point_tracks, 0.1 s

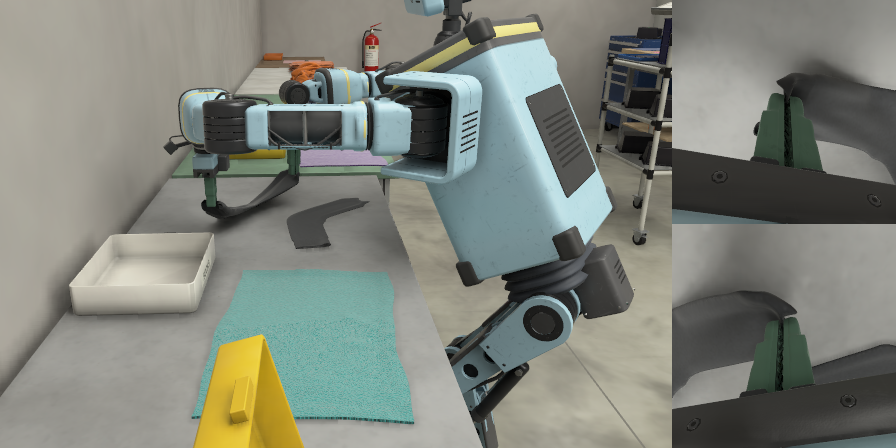R -117 -150 1738, -3 94 33, 86 -15 49, 2. L -293 -55 1474, -1 93 37, 5 -37 93, 3. Base. Camera 1330, -1 -94 -34
0: (293.0, 126.1, 1.698)
1: (289.2, 169.4, 1.733)
2: (296.4, 168.5, 1.744)
10: (207.2, 150.2, 1.429)
11: (211.9, 197.9, 1.485)
12: (209.6, 201.2, 1.464)
base: (0.000, 0.000, 0.000)

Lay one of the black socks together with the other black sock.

0: (302.0, 123.7, 1.696)
1: (299.4, 167.1, 1.730)
2: (305.5, 166.2, 1.741)
10: (225.8, 148.3, 1.417)
11: (229.9, 196.9, 1.471)
12: (228.6, 199.9, 1.451)
